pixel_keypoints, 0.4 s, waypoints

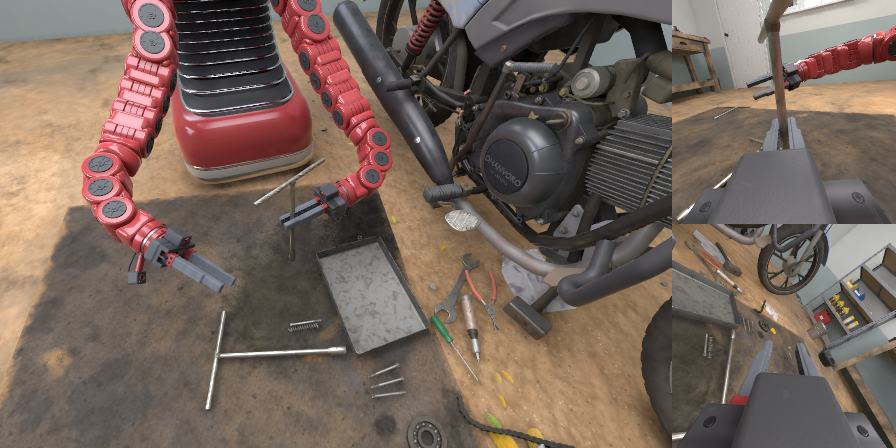R -210 108 598, 86 49 -10, -16 6 -99, 34. L -111 -5 735, -81 43 -39, -59 -64 50, 10. Camera 794, 4 -64 -77

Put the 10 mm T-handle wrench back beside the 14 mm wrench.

R322501445391528485386521485 L493464499448491496453500503
